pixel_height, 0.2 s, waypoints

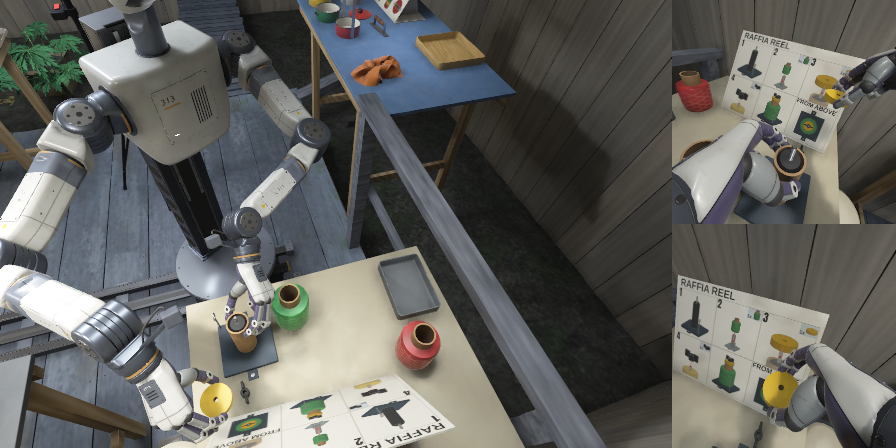R -190 707 130, 47 87 15, 31 0 -95, 49, tips 15 13 125, 24 77 126, 6 78 125, -10 43 56, -22 42 51. L -185 776 299, -40 70 -59, -83 0 56, 44, tips 15 -17 124, 24 -76 125, 7 -76 125, -10 -40 59, -21 -41 53. Camera 906, 3 80 60, 100 -4 0

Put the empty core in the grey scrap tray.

R214399199500499500486t501518497i499491499m500491498r500499500l501499500 L237318155499500500486t501484497i499509499m500509498r500500499l500499499
